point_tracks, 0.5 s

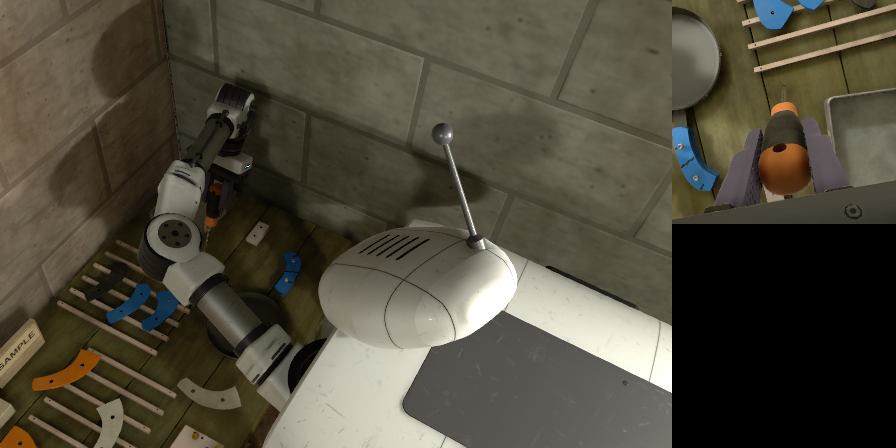R -256 -51 1416, -26 83 49, -88 -41 24, 31. Base. Camera 1237, 9 -65 -76
0: (224.1, 148.8, 1.358)
1: (223.9, 204.0, 1.410)
2: (203.9, 194.3, 1.422)
base: (0.000, 0.000, 0.000)

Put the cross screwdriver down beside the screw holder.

0: (233.7, 153.9, 1.412)
1: (234.9, 204.6, 1.474)
2: (217.1, 195.3, 1.486)
